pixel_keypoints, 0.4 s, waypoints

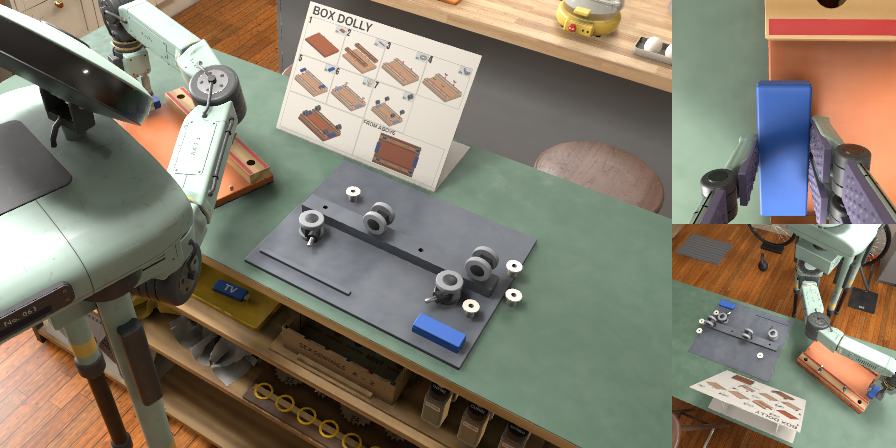R -461 -287 1662, -3 72 69, 61 56 -56, 31. Base. Camera 1894, 2 -72 -69

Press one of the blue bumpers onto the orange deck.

R296252501302314498308325503 B500500500
